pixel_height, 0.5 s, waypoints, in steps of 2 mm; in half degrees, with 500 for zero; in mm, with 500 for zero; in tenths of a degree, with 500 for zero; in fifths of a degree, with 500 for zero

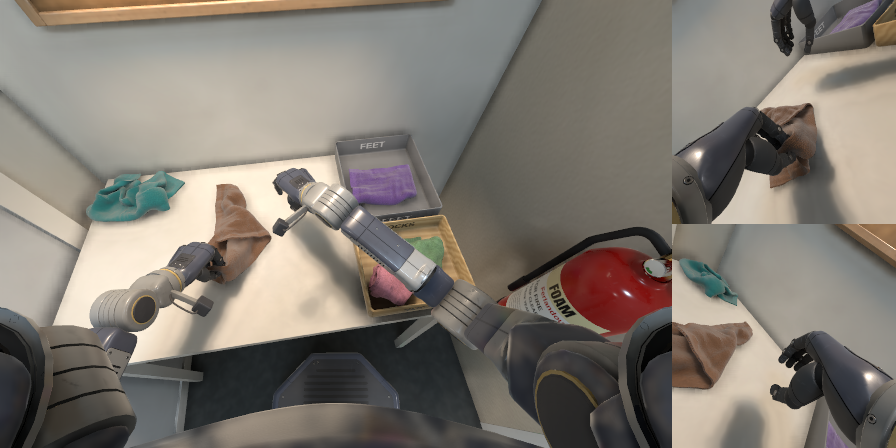R -125 566 431, -23 93 29, -57 -37 73, 36, tips 15 21 124, 21 72 125, 4 73 125, -13 73 122, -28 74 109. L -287 620 261, 4 98 20, -20 21 -96, 1, tips 18 -35 125, 23 -52 126, 4 -50 125, -13 -47 122, -28 -49 109. Base. Head 0 58. Camera 1508, 0 85 53, 100 0 0

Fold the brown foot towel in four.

R287197471t500500500i500500500m500500500r500500500l500500500 L219267443499497500499t499480493i497513495m500505497r500500500l500499500 B500500500
